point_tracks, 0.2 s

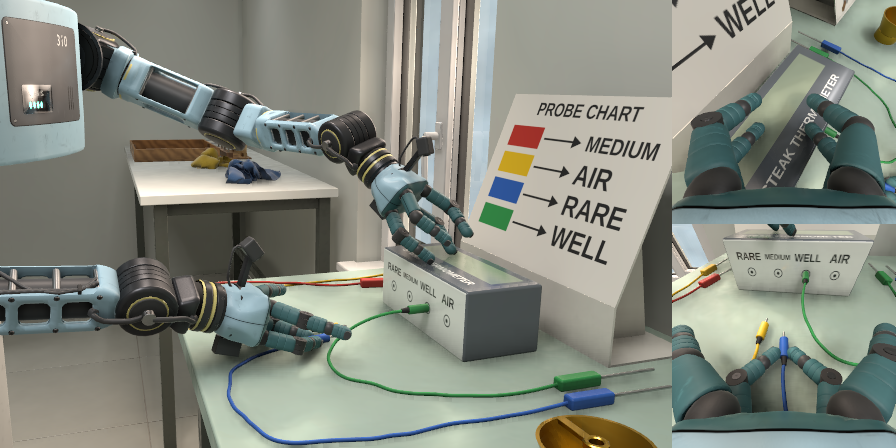R -30 129 839, 83 22 51, 47 19 -86, 112, tips 19 -92 115, 19 92 115, -19 11 130, -19 -11 130. L 153 25 912, 62 71 -34, -60 15 -78, 46, tips 19 31 131, 19 -31 131, -19 -31 130, -19 33 131. Base. Camera 326, 1 -98 -20
0: (226.1, 309.3, 0.778)
1: (290.6, 308.4, 0.896)
2: (336.2, 341.4, 0.782)
3: (0.019, -0.092, 0.115)
4: (0.019, 0.092, 0.115)
5: (-0.019, 0.011, 0.130)
6: (-0.019, -0.011, 0.130)
10: (389.3, 181.7, 0.952)
11: (433.5, 245.1, 0.886)
12: (455.7, 236.9, 0.938)
13: (0.019, 0.031, 0.131)
14: (0.019, -0.031, 0.131)
15: (-0.019, -0.031, 0.130)
16: (-0.019, 0.033, 0.131)
base: (0.000, 0.000, 0.000)

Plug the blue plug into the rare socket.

0: (227.0, 302.8, 0.779)
1: (291.3, 302.9, 0.896)
2: (337.0, 335.1, 0.783)
4: (0.019, 0.091, 0.115)
5: (-0.019, -0.003, 0.124)
6: (-0.019, 0.002, 0.124)
10: (390.4, 187.6, 0.955)
11: (434.2, 252.0, 0.890)
12: (456.4, 243.1, 0.942)
15: (-0.019, -0.022, 0.130)
16: (-0.019, 0.018, 0.129)
